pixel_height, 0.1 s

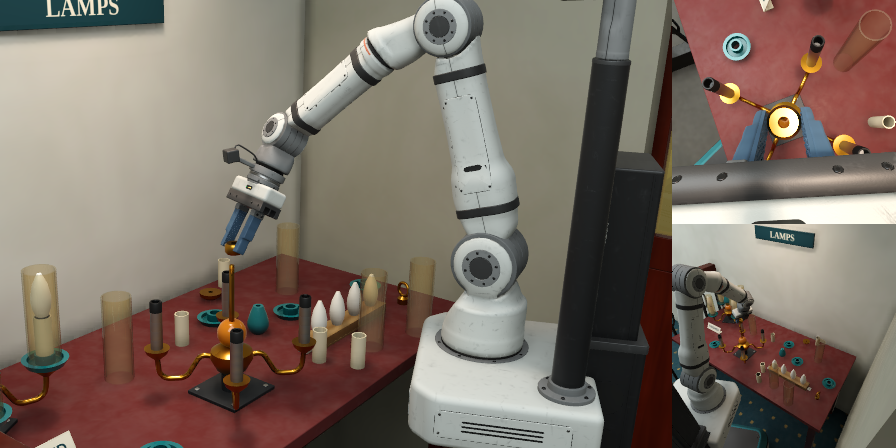R -169 508 1455, -39 86 -32, -63 0 77, 33. Camera 809, 1 30 95, 100 -4 0

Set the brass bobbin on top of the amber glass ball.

R232251289500500500496
